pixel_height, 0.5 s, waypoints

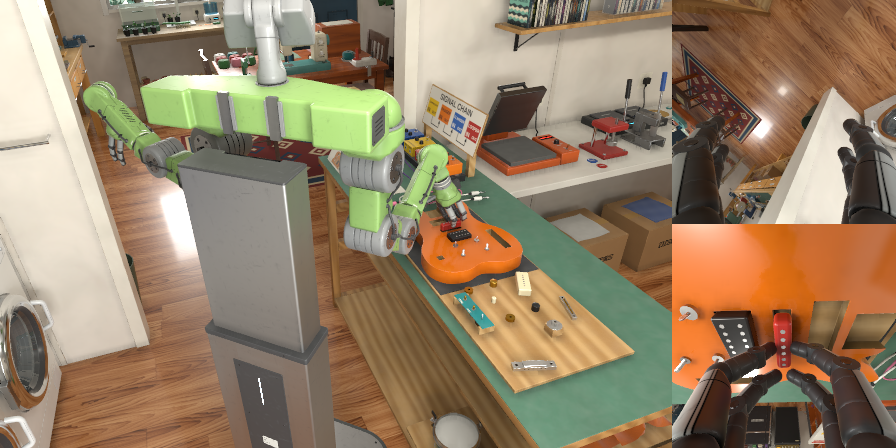R 344 872 1418, 36 92 13, -33 0 95, 13, tips 18 -14 146, 18 14 146, -18 10 147, -18 -10 147. L -733 660 1649, 0 84 54, -54 45 -71, 126, tips 18 74 147, 18 -74 147, -18 -74 147, -18 74 147. Base. Camera 966, -3 52 85, 100 5 0

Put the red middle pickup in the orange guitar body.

R454220083499500501487t500512495i500482492m500481490r500519490 L132144305 B500500500
